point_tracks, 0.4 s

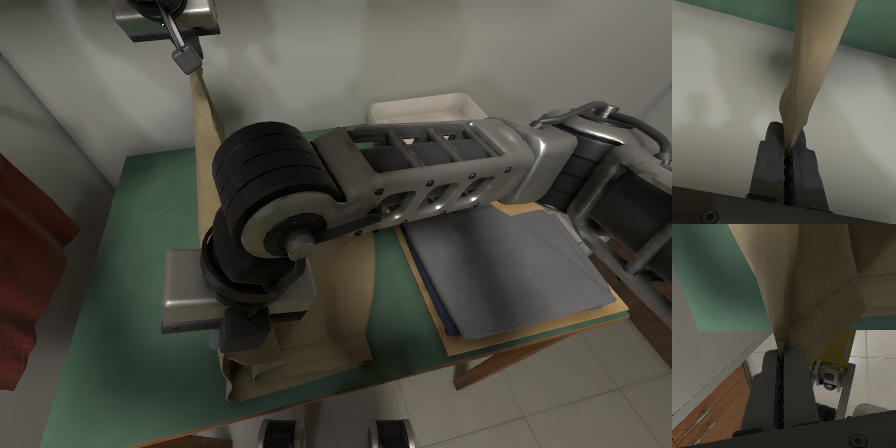R -116 115 310, -39 64 66, 88 6 47, 3. L -224 -271 468, -15 -4 99, -97 19 -14, 3. Base. Head 0 53. Camera 1274, 0 -61 -79
0: (245.9, 272.2, 0.231)
1: (211.0, 335.1, 0.305)
2: (234.4, 332.5, 0.316)
10: (158.3, -5.5, 0.349)
11: (183.8, 50.4, 0.466)
12: (199.2, 48.8, 0.469)
base: (0.000, 0.000, 0.000)
head: (0.000, 0.918)

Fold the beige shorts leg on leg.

0: (263.0, 280.6, 0.247)
1: (224.9, 338.9, 0.320)
2: (244.0, 336.8, 0.330)
10: (159.3, 7.1, 0.359)
11: (183.1, 59.5, 0.476)
12: (197.4, 57.8, 0.479)
head: (0.002, 0.916)
